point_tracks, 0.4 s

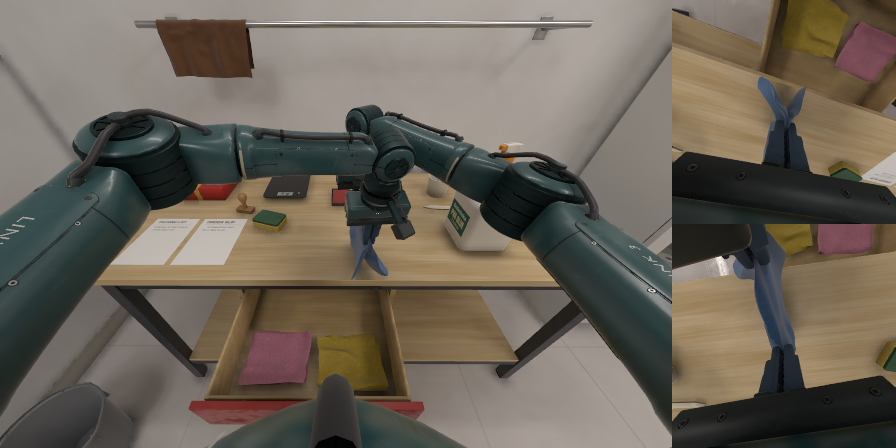R 57 -37 575, 0 79 62, -99 6 -8, 3. L 71 31 489, -3 63 77, -100 5 -8, 3. Base. Head 0 38. Camera 1216, 0 -79 -62
0: (360.6, 164.4, 0.501)
1: (361.8, 208.5, 0.576)
2: (352.8, 209.0, 0.574)
10: (377.3, 197.5, 0.396)
11: (362.3, 237.3, 0.488)
12: (372.7, 236.8, 0.490)
base: (0.000, 0.000, 0.000)
head: (-0.001, 0.663)

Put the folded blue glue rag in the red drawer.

0: (363.2, 164.6, 0.477)
1: (362.8, 210.7, 0.552)
2: (353.3, 209.6, 0.554)
10: (359.3, 205.9, 0.383)
11: (349.7, 243.3, 0.479)
12: (360.7, 244.7, 0.476)
